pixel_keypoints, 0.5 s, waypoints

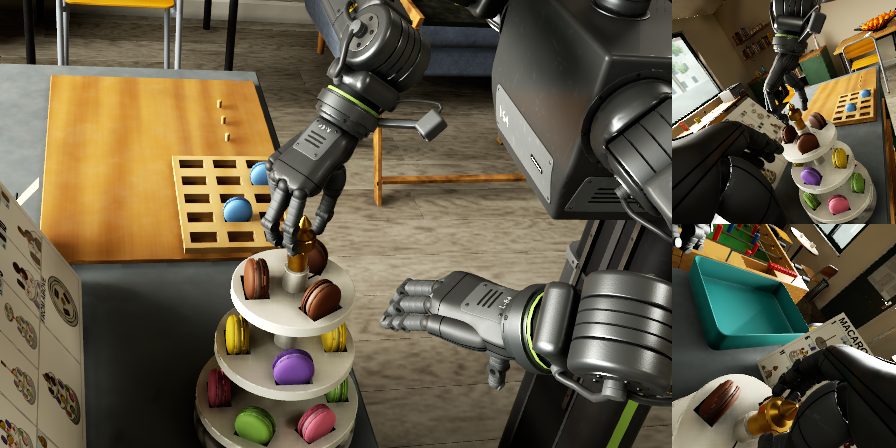R -33 10 910, -14 80 58, -68 35 -65, 32, tips 12 17 104, 21 62 106, 4 61 105, -8 35 48, -18 35 43. L 100 101 772, -17 54 82, 74 62 -26, 81, tips 13 10 103, 18 -89 104, 3 -90 105, -11 -90 102, -24 -88 86. Base. Camera 804, 14 -81 -57

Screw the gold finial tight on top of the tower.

R481361500459490505473539494t501499500i500502500m500501500r500499506l500498506 L658568500659730500570616500 B500500500
